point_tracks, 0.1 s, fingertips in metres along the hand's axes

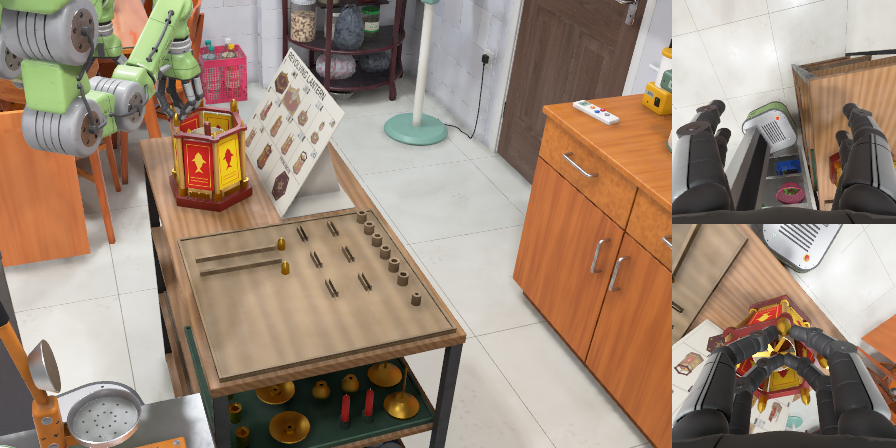R -357 -261 1775, -4 83 56, -91 -26 32, 10, tips 19 -12 146, 18 13 146, -18 5 145, -18 -6 145. L -605 -364 2043, -4 83 55, 99 -3 13, 126, tips 18 74 147, 18 -74 147, -18 -74 147, -18 74 147. Base. Camera 1028, 4 -83 -56
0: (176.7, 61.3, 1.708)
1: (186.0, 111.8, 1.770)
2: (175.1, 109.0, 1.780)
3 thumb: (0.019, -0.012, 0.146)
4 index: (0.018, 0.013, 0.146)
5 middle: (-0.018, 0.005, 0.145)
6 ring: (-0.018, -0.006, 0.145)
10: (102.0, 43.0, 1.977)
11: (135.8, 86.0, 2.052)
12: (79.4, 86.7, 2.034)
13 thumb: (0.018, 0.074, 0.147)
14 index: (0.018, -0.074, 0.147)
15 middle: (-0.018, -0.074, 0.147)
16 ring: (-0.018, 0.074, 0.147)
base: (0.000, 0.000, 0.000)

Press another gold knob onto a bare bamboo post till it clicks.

0: (177.7, 61.4, 1.708)
1: (184.8, 111.2, 1.773)
2: (177.6, 109.2, 1.780)
3 thumb: (0.019, 0.001, 0.140)
4 index: (0.018, -0.007, 0.137)
5 middle: (-0.018, -0.012, 0.136)
6 ring: (-0.018, 0.011, 0.136)
10: (102.3, 42.6, 1.976)
11: (136.0, 85.7, 2.052)
12: (79.5, 86.3, 2.033)
